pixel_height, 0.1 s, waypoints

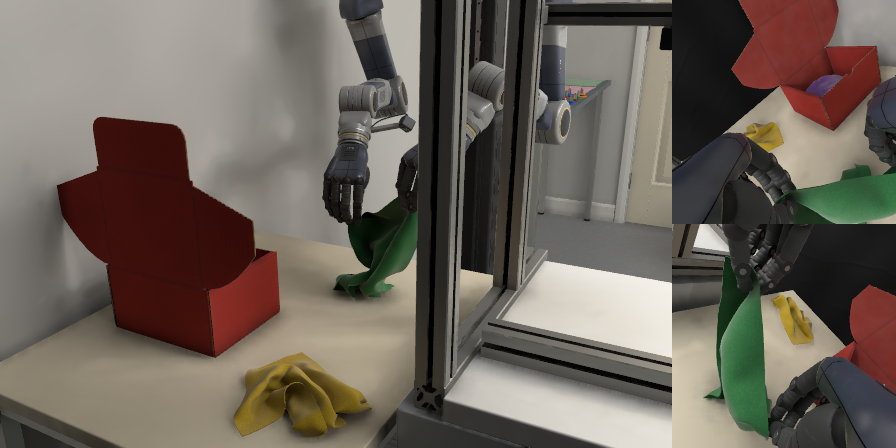R 26 427 1215, -1 100 -8, -21 -8 -97, 0, tips 16 42 123, 21 56 125, 4 56 124, -13 53 122, -28 55 110. L 123 365 1111, -18 98 7, 77 9 64, 0, tips 15 -43 122, 20 -57 125, 4 -57 124, -13 -54 122, -28 -56 109. Base. Camera 549, -1 34 94, 100 3 0

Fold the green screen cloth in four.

R344203152502497500500t500503499i500497499m500500500r500500500l500502500 L407192203499497498501t500499500i500502499m500499500r500499500l500499500 B500500500
